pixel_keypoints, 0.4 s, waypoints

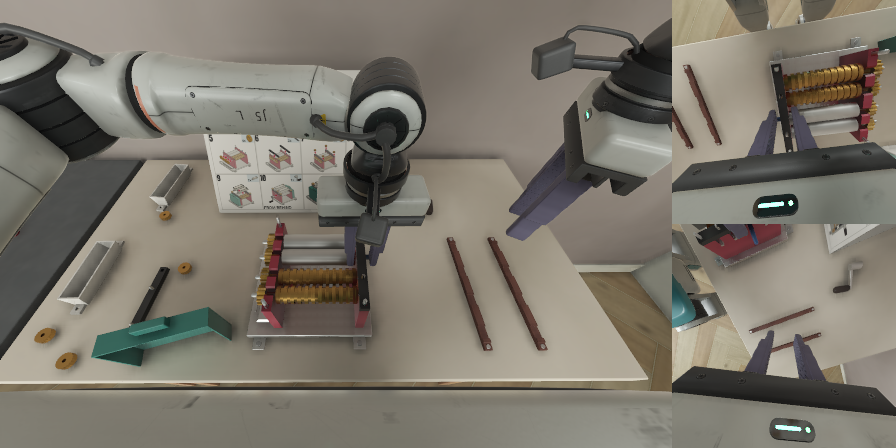R 269 -7 350, 1 60 80, 47 -71 53, 37. L 44 56 412, 1 60 80, -100 1 0, 27. Base. Head 0 53. Camera 493, 0 -60 -80

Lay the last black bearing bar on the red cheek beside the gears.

R751387499 L501444355483528390520527390 B500500500 E500500
